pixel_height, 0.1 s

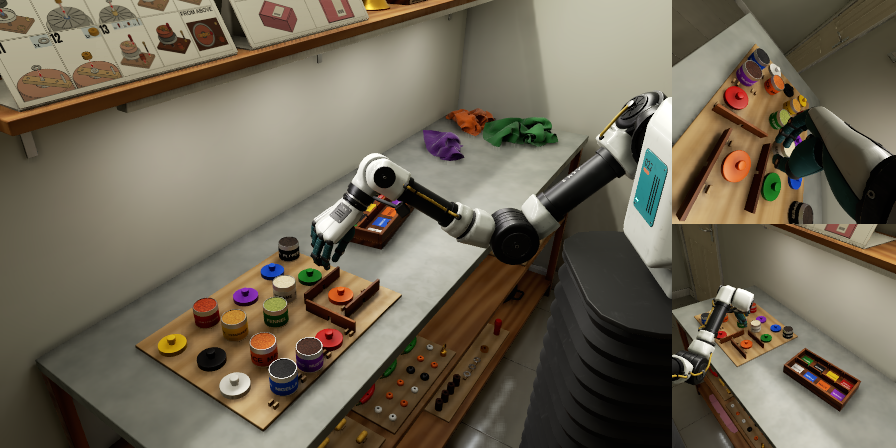R -23 666 1005, -20 97 16, -71 -3 -70, 17, tips 15 31 124, 24 63 126, 6 63 125, -10 40 66, -22 39 60. Base. Camera 792, -1 50 87, 100 1 0

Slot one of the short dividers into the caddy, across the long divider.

R322271127503485500501t500499500i500500500m500500500r500500500l500500500 B500500500
